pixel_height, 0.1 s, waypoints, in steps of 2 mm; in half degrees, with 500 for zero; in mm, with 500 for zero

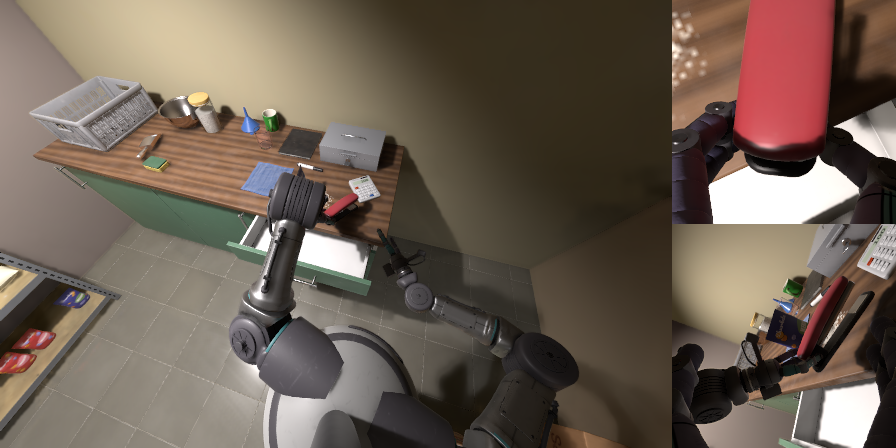R 132 527 301, -34 0 94, 47 87 17, 81, tips 0 -46 96, 8 46 97, -8 46 97. L -21 624 436, 46 75 47, 71 0 -70, 23, tips 0 16 95, 8 -18 97, -8 -18 96. Camera 1505, 0 84 55, 100 0 0

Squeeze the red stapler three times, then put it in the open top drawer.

R376242471493505522499t500500500i500500500m500500500 L327223441501525499485t500468478i500530483m500530485
